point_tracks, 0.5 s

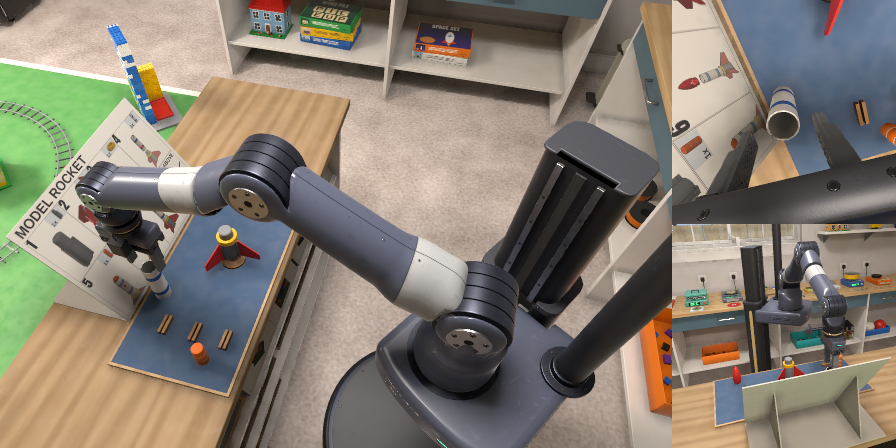R -392 75 990, 0 62 79, 95 25 -20, 58. Base. Camera 970, 0 -61 -79
0: (124.7, 223.7, 0.896)
1: (128.7, 254.5, 0.998)
2: (161.3, 264.6, 0.982)
base: (0.000, 0.000, 0.000)

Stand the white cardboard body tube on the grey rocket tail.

0: (130.8, 235.6, 0.927)
1: (135.4, 264.7, 1.029)
2: (164.7, 273.8, 1.014)
